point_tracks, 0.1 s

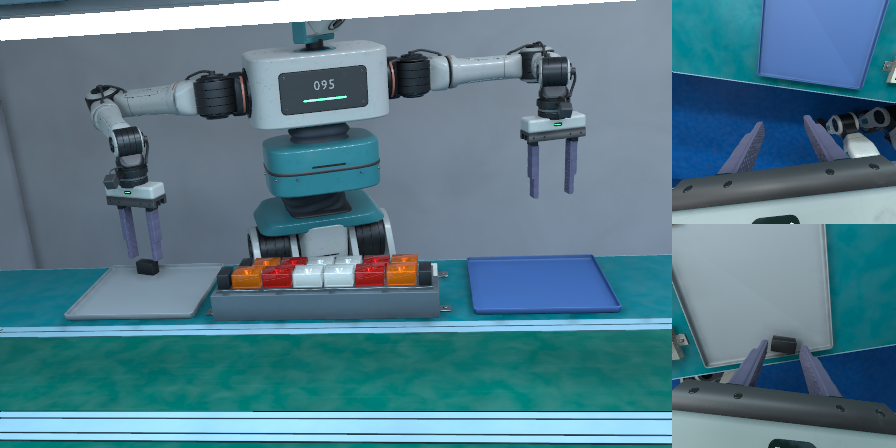R -433 66 1737, 7 94 33, -91 -8 41, 57. L 476 -76 1691, 7 94 33, -98 13 -14, 70. Base. Camera 659, -7 -94 -33
0: (136.0, 201.9, 1.697)
1: (157.9, 253.8, 1.721)
2: (130.7, 250.7, 1.753)
10: (551.7, 135.5, 1.651)
11: (531.3, 191.1, 1.685)
12: (569.7, 186.2, 1.697)
base: (0.000, 0.000, 0.000)

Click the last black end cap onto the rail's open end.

0: (136.8, 208.1, 1.702)
1: (158.7, 259.7, 1.726)
2: (131.5, 256.5, 1.757)
